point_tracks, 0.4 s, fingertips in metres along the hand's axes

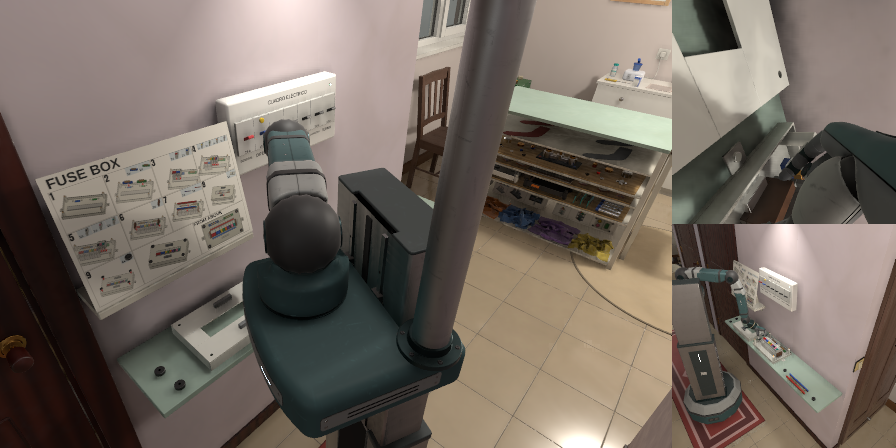R -136 156 1378, 40 48 78, -75 -32 58, 31, tips 12 14 124, 14 75 125, 6 45 63. Base. Camera 936, 3 -83 -56
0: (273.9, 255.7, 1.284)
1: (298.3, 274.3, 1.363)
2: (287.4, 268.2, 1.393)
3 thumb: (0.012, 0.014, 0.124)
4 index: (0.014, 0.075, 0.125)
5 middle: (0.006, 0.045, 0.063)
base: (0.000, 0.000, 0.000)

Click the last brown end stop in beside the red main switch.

0: (273.4, 255.9, 1.283)
1: (297.9, 274.4, 1.362)
2: (287.2, 268.5, 1.391)
3 thumb: (0.012, 0.013, 0.124)
4 index: (0.014, 0.076, 0.125)
base: (0.000, 0.000, 0.001)
